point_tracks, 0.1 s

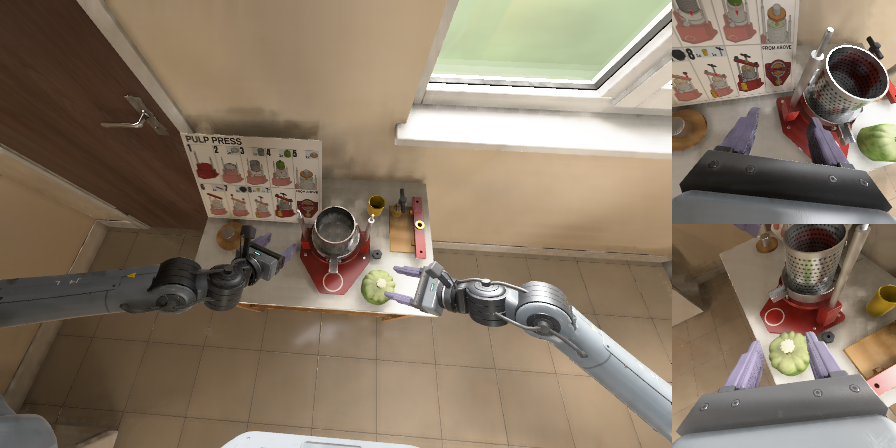R 152 151 616, -68 0 73, 41 -84 37, 60. L -153 55 650, 30 -32 90, 91 37 -17, 68. Base. Head 4 66. Camera 802, 0 -41 -91
0: (441.2, 291.8, 0.528)
1: (389.3, 296.5, 0.602)
2: (399.1, 267.6, 0.631)
10: (251.5, 264.2, 0.543)
11: (292.9, 249.6, 0.643)
12: (264.7, 237.0, 0.658)
base: (0.000, 0.000, 0.000)
head: (0.070, 1.151)

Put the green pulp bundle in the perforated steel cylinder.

0: (441.3, 291.7, 0.528)
1: (389.4, 296.4, 0.602)
2: (399.2, 267.5, 0.631)
10: (234.6, 263.7, 0.563)
11: (276.8, 247.6, 0.663)
12: (249.2, 236.4, 0.677)
